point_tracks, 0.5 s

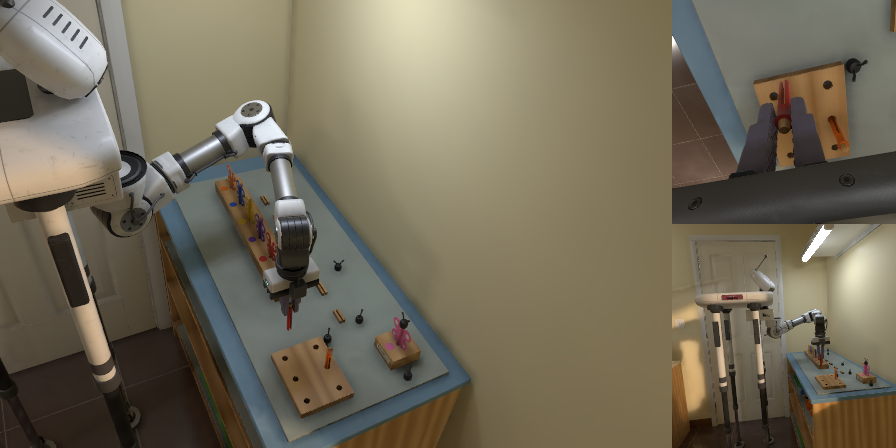R -103 187 1239, -9 75 65, 88 -24 40, 13. Base. Camera 1117, 9 -75 -66
0: (290.8, 269.1, 1.160)
1: (282.0, 308.9, 1.232)
2: (295.7, 304.3, 1.245)
base: (0.000, 0.000, 0.000)

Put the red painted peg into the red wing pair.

0: (281.8, 219.1, 1.228)
1: (276.5, 258.8, 1.303)
2: (284.5, 256.5, 1.311)
